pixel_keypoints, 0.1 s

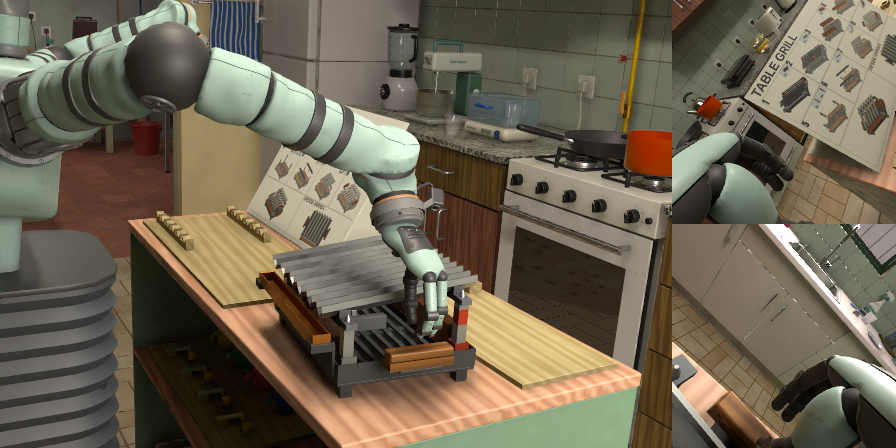R 99 116 940, -6 96 26, 38 27 -88, 25, tips 12 21 104, 18 58 105, 3 58 105. L -264 -276 1788, -4 96 26, -100 -4 -3, 40, tips 13 -13 104, 18 -65 105, 3 -66 105. Base. Camera 1340, 4 -96 -27

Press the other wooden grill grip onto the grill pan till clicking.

R581447494559581504585609483t500486500i500514500m500514500 L383235500367316500397317500t500500500i500500500m500500500
